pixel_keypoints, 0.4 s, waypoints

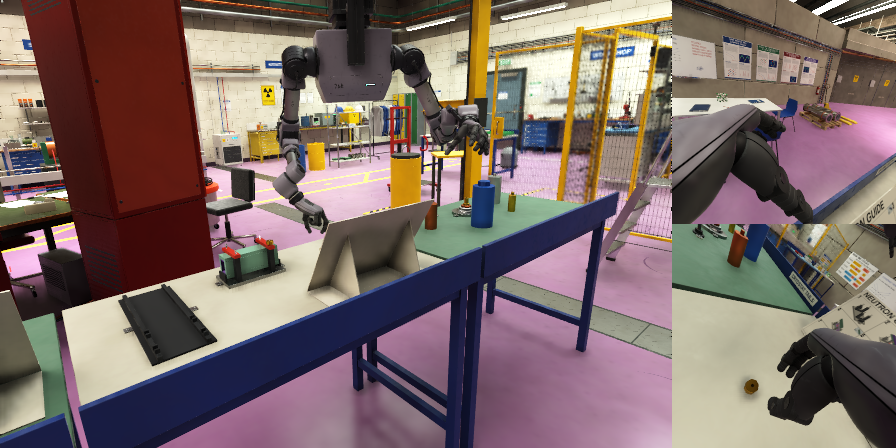R -80 24 1598, 9 95 28, 98 -3 -22, 37, tips 15 21 124, 23 73 125, 5 73 125, -11 40 66, -27 38 59. L 392 -236 1253, -55 79 -26, -42 1 91, 96, tips 15 12 123, 26 -105 124, 5 -106 125, -16 -106 122, -40 -102 103. Base. Camera 569, -4 -96 -28

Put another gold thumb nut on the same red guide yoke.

R483470515478514509491512519t500500500i500500500m500500500r500500500l500501500 L640346500610391500636382500t500500500i500500500m500500500l500500500
